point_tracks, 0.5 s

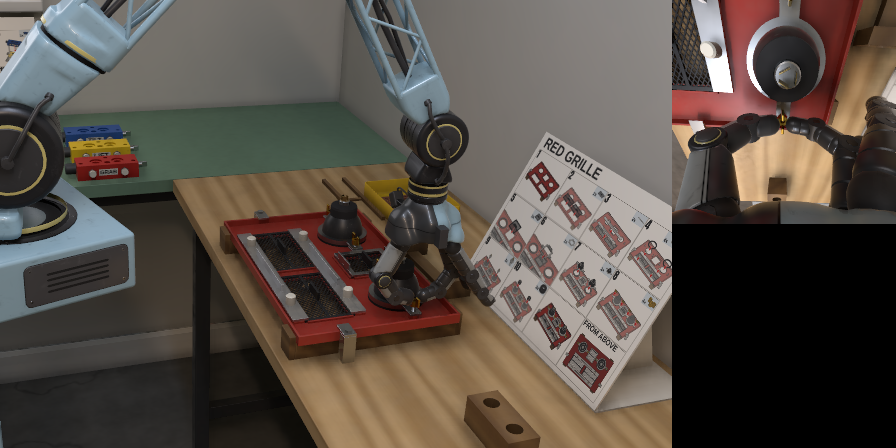R 126 120 1462, -6 91 41, 93 -10 36, 7, tips 0 -18 158, 30 111 168, 0 12 160, -30 113 167. Camera 728, 6 -91 -41
0: (422.2, 230.1, 1.413)
1: (407.1, 300.3, 1.457)
2: (422.2, 298.2, 1.466)
3: (0.000, -0.018, 0.158)
4: (0.030, 0.111, 0.168)
5: (0.000, 0.012, 0.160)
6: (-0.030, 0.113, 0.167)

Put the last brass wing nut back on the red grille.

0: (421.9, 233.0, 1.415)
1: (407.5, 302.9, 1.459)
2: (421.3, 301.0, 1.468)
3: (0.000, -0.017, 0.157)
4: (0.030, 0.110, 0.168)
5: (0.000, 0.011, 0.160)
6: (-0.030, 0.114, 0.166)
